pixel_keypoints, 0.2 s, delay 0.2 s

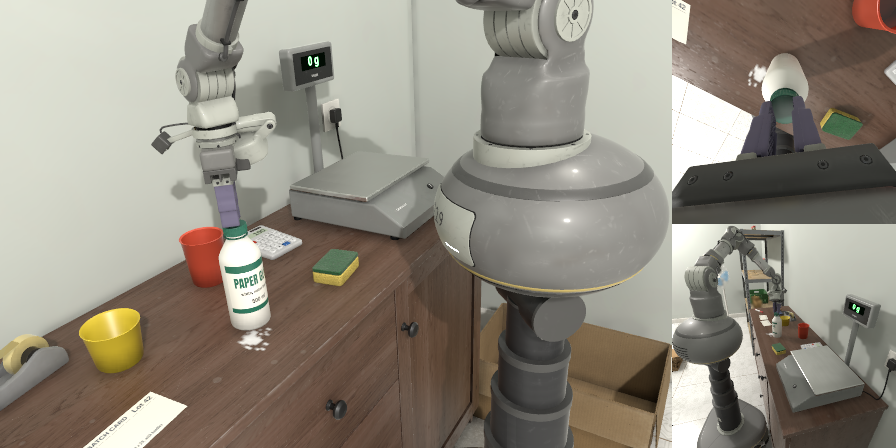R -175 -14 878, 9 92 39, -14 -37 92, 22. Camera 525, -9 -92 -39

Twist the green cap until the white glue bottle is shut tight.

R381380499396492501392480499
